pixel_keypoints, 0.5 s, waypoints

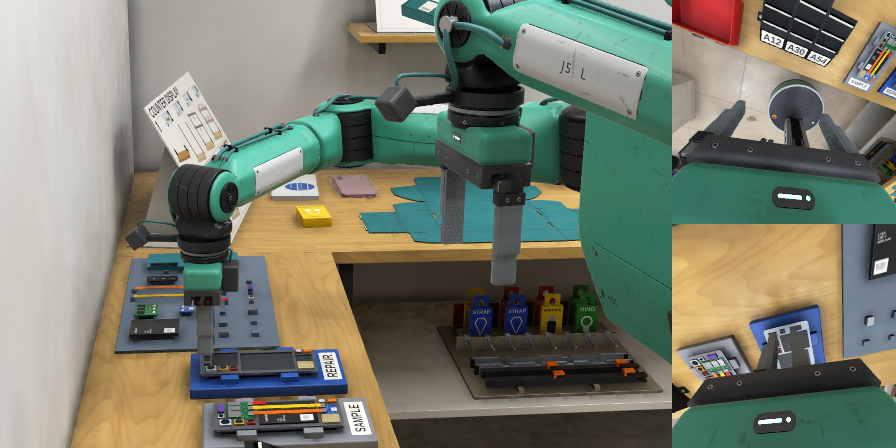R -176 159 1506, -2 96 29, -4 -29 96, 18. L 129 24 1024, -1 96 29, -28 -28 92, 110. Camera 649, 1 -96 -29

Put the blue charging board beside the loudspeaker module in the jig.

R361517557349645553374626558 L645346500
